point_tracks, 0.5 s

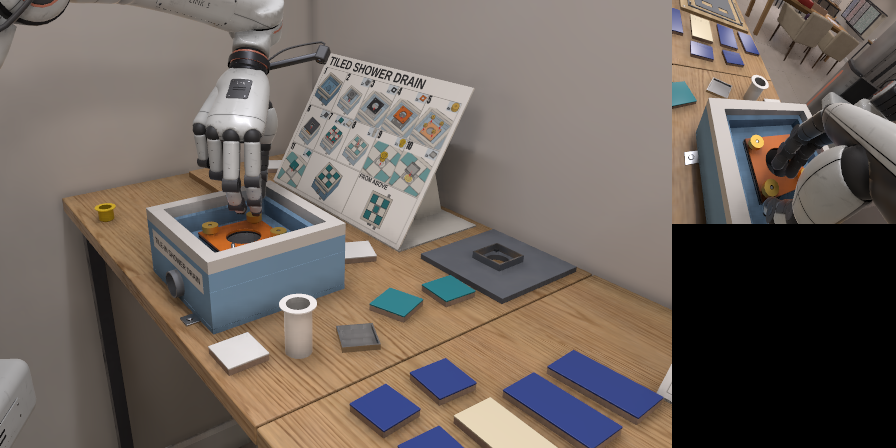R -130 -44 1006, -1 91 40, -16 40 -90, 38, tips 21 37 176, 34 96 178, 9 96 178, -14 57 92, -30 56 84. Base. Camera 492, 1 -91 -41
0: (248.7, 120.3, 0.958)
1: (257.3, 188.5, 1.032)
2: (247.3, 201.6, 0.980)
3: (0.021, 0.037, 0.176)
4: (0.034, 0.096, 0.178)
5: (0.009, 0.096, 0.178)
6: (-0.014, 0.057, 0.092)
7: (-0.030, 0.056, 0.084)
base: (0.000, 0.000, 0.000)

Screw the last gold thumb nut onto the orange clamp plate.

0: (191.7, 95.0, 0.969)
1: (210.3, 164.5, 1.042)
2: (186.1, 175.4, 0.994)
3: (0.021, 0.036, 0.177)
4: (0.034, 0.097, 0.178)
5: (0.009, 0.097, 0.178)
6: (-0.014, 0.057, 0.093)
